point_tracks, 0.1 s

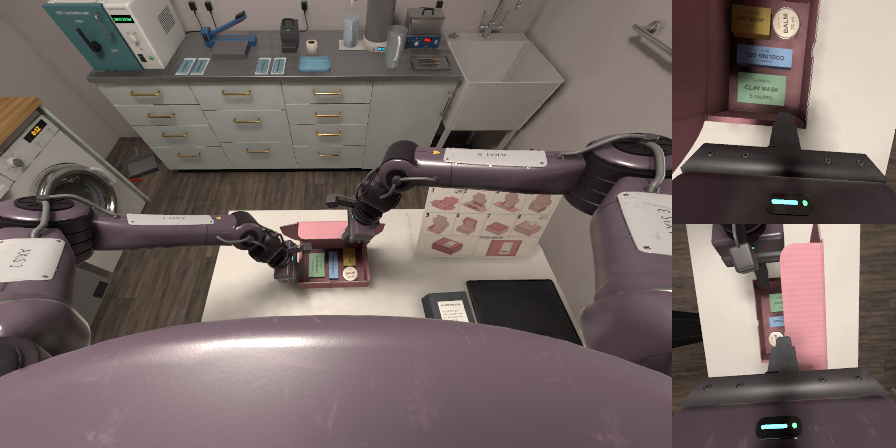R 29 36 663, -31 48 82, -3 -87 50, 0. L -114 152 770, 31 46 83, 3 87 -49, 0. Base. Head 0 60. Camera 829, 0 -50 -87
0: (362.9, 213.6, 0.565)
1: (345.6, 239.1, 0.658)
2: (345.2, 232.7, 0.668)
10: (281.3, 257.3, 0.670)
11: (299.7, 273.0, 0.765)
12: (299.9, 267.1, 0.775)
base: (0.000, 0.000, 0.000)
head: (0.001, 1.046)

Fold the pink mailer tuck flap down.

0: (362.1, 216.7, 0.585)
1: (345.5, 241.0, 0.678)
2: (345.1, 234.7, 0.688)
10: (281.2, 257.9, 0.672)
11: (299.5, 273.6, 0.767)
12: (299.8, 267.6, 0.777)
